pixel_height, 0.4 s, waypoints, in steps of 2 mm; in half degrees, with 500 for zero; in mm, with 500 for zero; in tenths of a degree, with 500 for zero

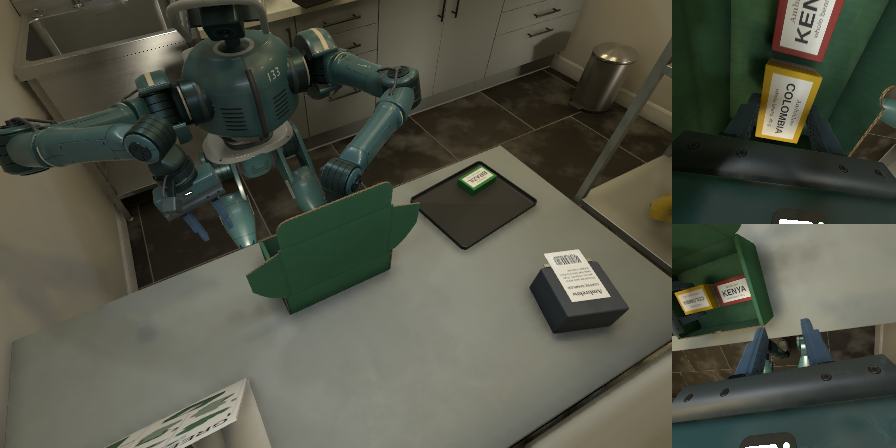R -264 560 477, 23 97 -8, -88 18 -44, 41. L -16 693 525, 0 100 0, -44 0 90, 56. Base. Camera 1542, -4 76 65, 100 5 0

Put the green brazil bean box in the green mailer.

L343243427500500500514
